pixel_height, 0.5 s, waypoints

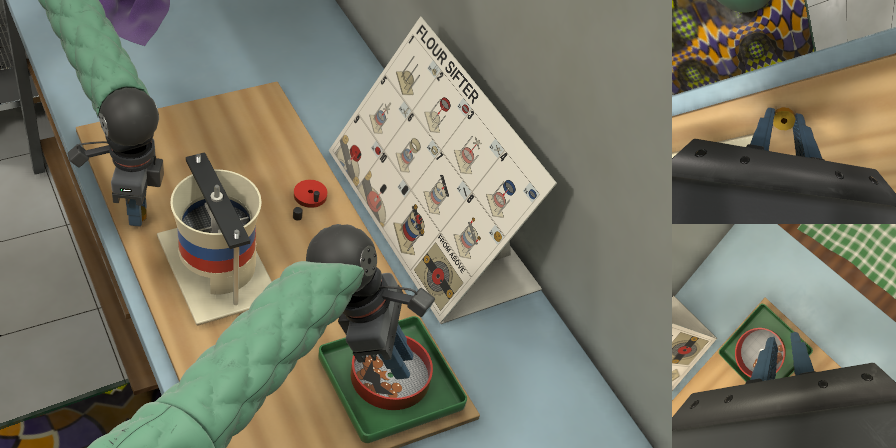R 181 1211 872, 46 88 -9, -19 0 -98, 20. L -228 1341 1246, 0 100 0, 8 0 100, 27. Base. Camera 1369, 6 73 68, 100 -7 0

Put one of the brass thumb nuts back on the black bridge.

R401361158500500500500 L138171121500427501473
